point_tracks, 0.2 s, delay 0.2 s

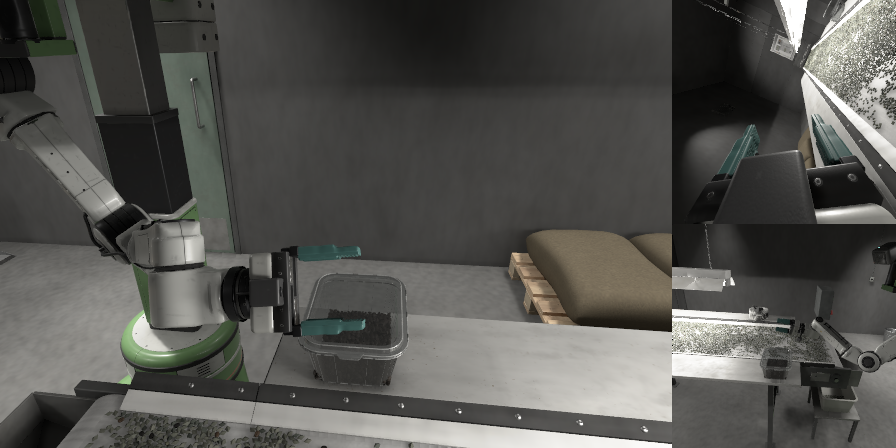R 20 77 493, 99 -8 -15, 5 99 -15, 76. Camera 1406, -2 -91 -42
0: (256.7, 291.8, 0.511)
1: (348.8, 247.2, 0.500)
2: (353.7, 327.2, 0.485)

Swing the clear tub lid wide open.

0: (221.2, 301.6, 0.521)
1: (315.5, 264.9, 0.530)
2: (314.3, 339.3, 0.526)
